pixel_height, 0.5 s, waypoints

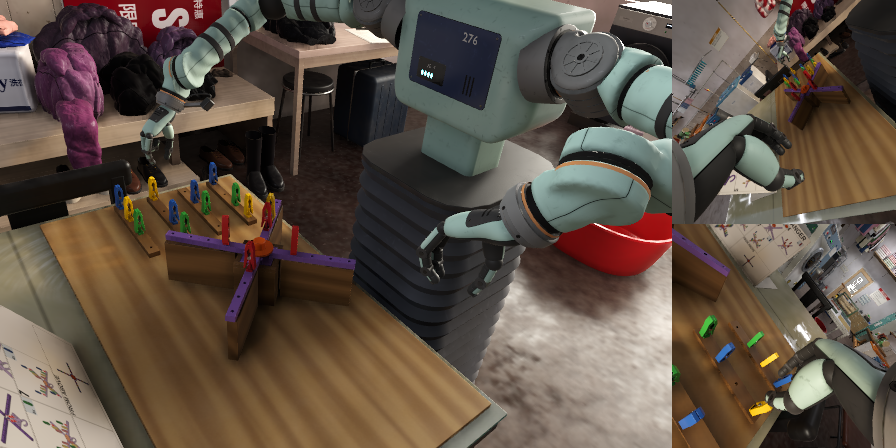R -355 554 1045, 1 100 0, -61 0 -79, 14, tips 13 21 104, 13 58 105, 6 37 62. L 174 362 447, 0 100 1, 85 1 -53, 31, tips 12 -18 104, 18 -61 105, 4 -62 105. Base. Camera 703, 5 55 83, 100 -9 0

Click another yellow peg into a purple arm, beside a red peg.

R149170102501529501501t500500500i500500500m500499500 L455278341t500500500i500501500m500500500 B500500500
